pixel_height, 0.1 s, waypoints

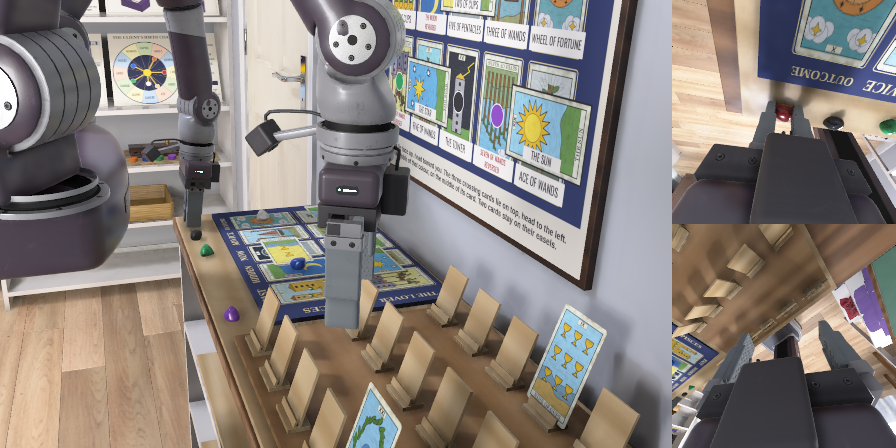R 20 270 578, -1 100 0, -17 0 -99, 94. L -274 458 1290, -10 99 -4, 33 -1 -94, 25. Base. Camera 481, 1 34 94, 100 -2 0

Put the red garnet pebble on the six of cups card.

R350287212500500500500 L192210039501500500490 B500500500
